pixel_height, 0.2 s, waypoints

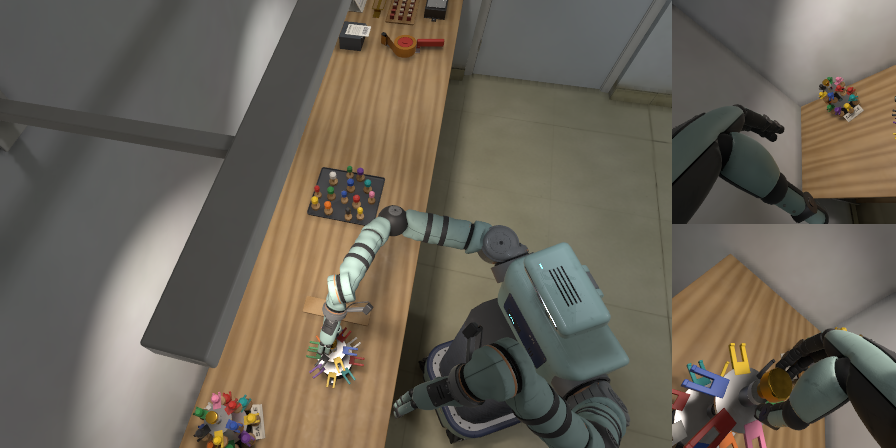R -82 1236 325, 1 100 1, -50 1 -87, 39, tips 13 14 104, 18 65 105, 3 65 105. L 110 857 119, 0 100 0, 95 0 30, 81, tips 13 10 103, 18 -89 104, 3 -90 105. Base. Camera 1498, -5 87 49, 100 6 0

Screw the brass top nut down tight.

R331341261499450500501t500500500i500500500m500500500 L423399641500500500500 B500500500
